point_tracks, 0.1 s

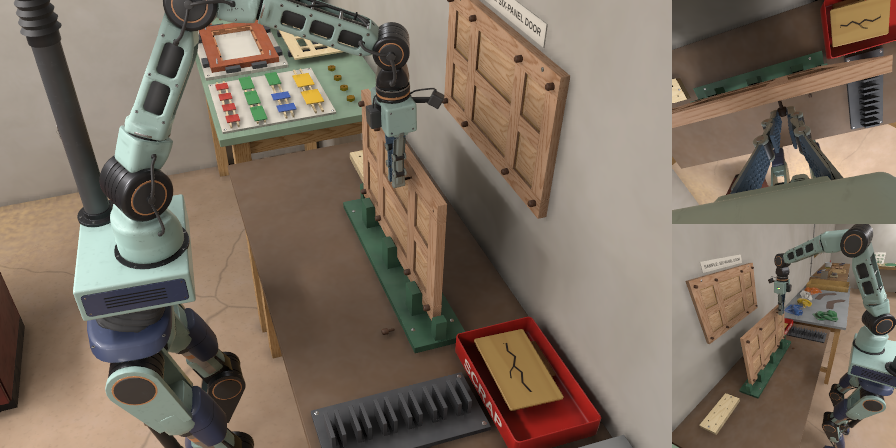R 122 -99 1453, 9 77 63, 27 59 -76, 12. Base. Camera 1953, -5 -79 -62
0: (393.3, 122.8, 1.377)
1: (392.7, 169.6, 1.465)
2: (398.1, 178.2, 1.441)
base: (0.000, 0.000, 0.000)

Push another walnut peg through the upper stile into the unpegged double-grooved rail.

0: (399.0, 122.1, 1.379)
1: (398.3, 170.7, 1.462)
2: (401.7, 176.0, 1.447)
